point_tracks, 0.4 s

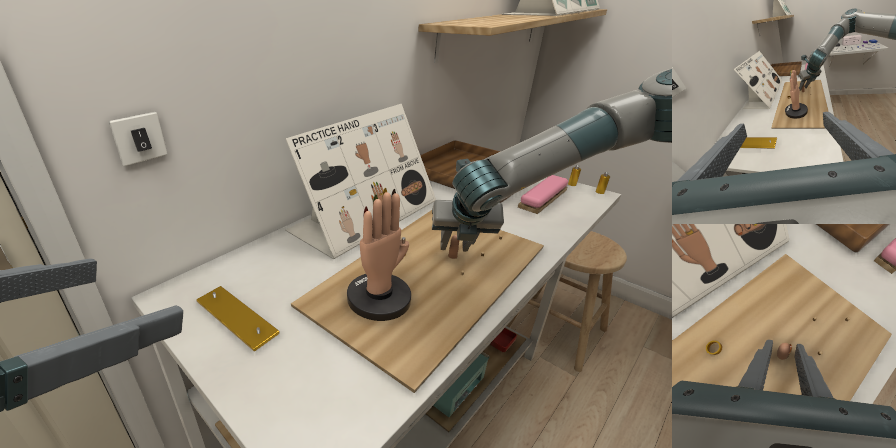R 273 47 913, 10 43 89, 99 6 -14, 38. L -204 68 376, 52 -10 85, 84 26 -48, 128. Base. Camera 555, -3 -86 -51
0: (463.4, 220.4, 0.805)
1: (440.8, 242.6, 0.917)
2: (466.7, 244.2, 0.908)
10: (-50.4, 338.4, 0.274)
11: (169.6, 324.2, 0.340)
12: (79.0, 269.9, 0.412)
base: (0.000, 0.000, 0.000)

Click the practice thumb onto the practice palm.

0: (463.2, 220.5, 0.805)
1: (449.0, 243.2, 0.914)
2: (458.0, 243.7, 0.911)
10: (-50.7, 338.8, 0.274)
11: (169.4, 324.4, 0.340)
12: (78.8, 270.1, 0.412)
